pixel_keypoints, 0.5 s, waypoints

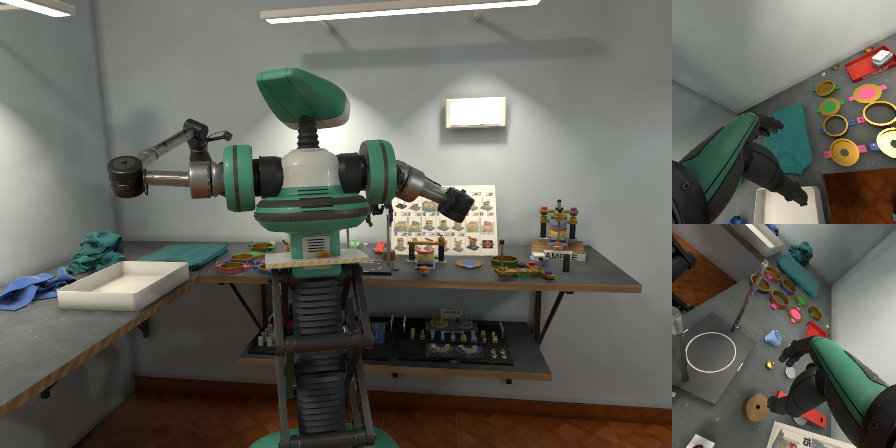R 170 -4 1976, 3 98 19, -98 -1 18, 56, tips 14 11 125, 24 82 126, 7 83 126, -10 40 66, -21 39 59. L -458 -141 1817, 2 98 18, 16 18 -97, 96, tips 15 12 123, 21 -106 124, 4 -106 125, -13 -107 122, -28 -104 102. Base. Camera 523, -3 -98 -19

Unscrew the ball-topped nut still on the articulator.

R546451497558497496536497498t501492500i500508500m500508500r500500500l501500500 L369389500 B500500500
